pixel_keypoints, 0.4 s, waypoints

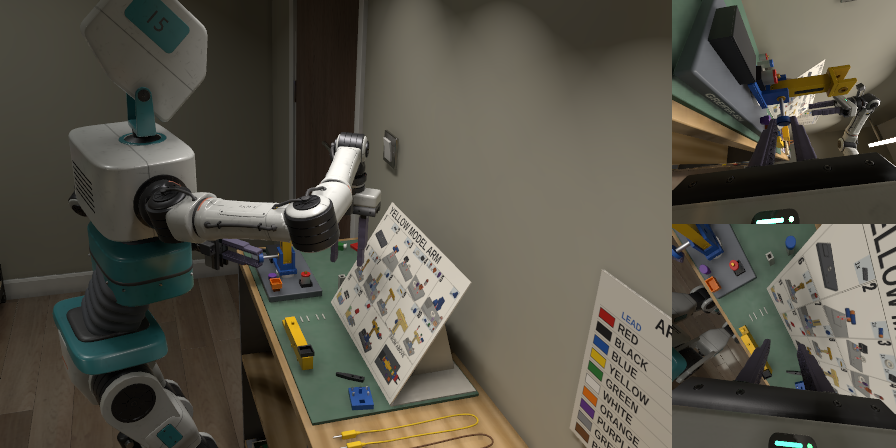R 26 76 1564, -3 91 40, 95 15 -27, 50. L -209 89 1827, 84 24 -49, 3 -92 -40, 25. Base. Camera 1706, 3 -91 -40

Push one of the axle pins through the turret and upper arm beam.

L390530502424539503424557501 B500500500
